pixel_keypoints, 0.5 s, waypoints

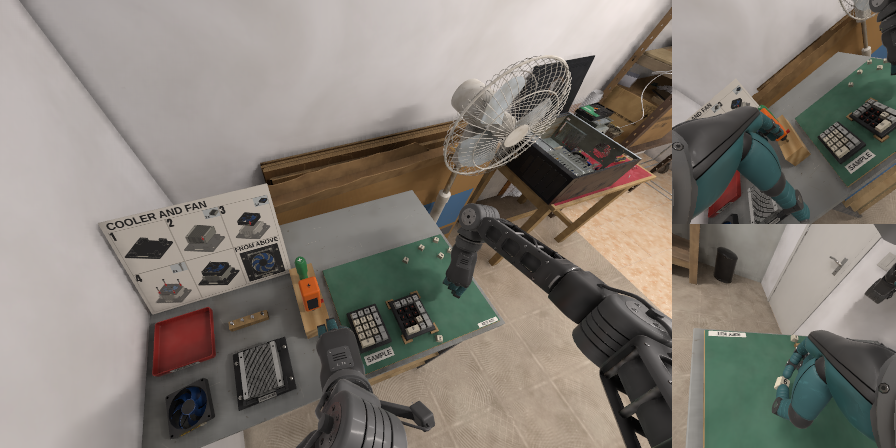R 348 182 795, 1 59 81, -38 75 -54, 4, tips 18 33 106, 19 59 108, 7 45 63, -10 43 56. L 16 254 497, 0 59 81, 23 78 -58, 96, tips 15 12 123, 21 -106 124, 4 -106 125, -13 -107 122. Base. Camera 798, 0 -59 -81

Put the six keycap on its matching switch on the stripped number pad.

R623571485609596482606600492t500504498i501495498m500500500r500500500 L509681500 B501500500
